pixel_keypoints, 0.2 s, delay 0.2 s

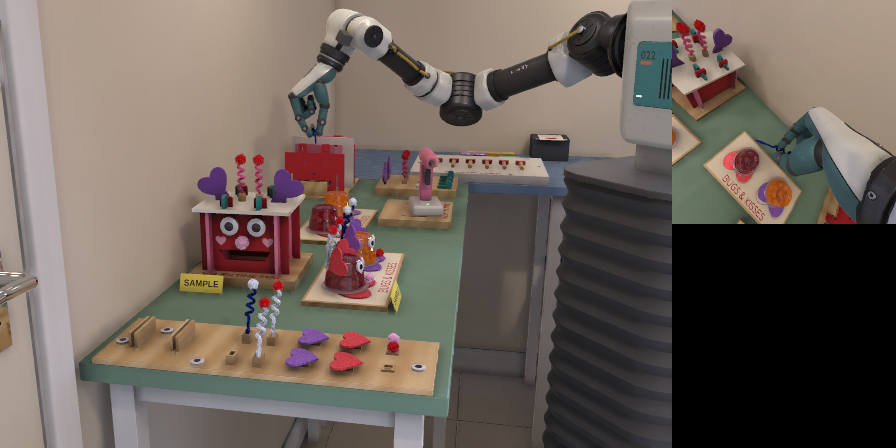R -47 -196 1510, 16 97 16, -98 17 -4, 0, tips 15 37 124, 16 56 125, 7 45 62, -10 42 56, -22 42 51. Base. Camera 434, 0 -96 -27

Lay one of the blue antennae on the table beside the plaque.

R454336567466415556454416552t501510497i502490497m500500500r500500500l501500500 B500500500
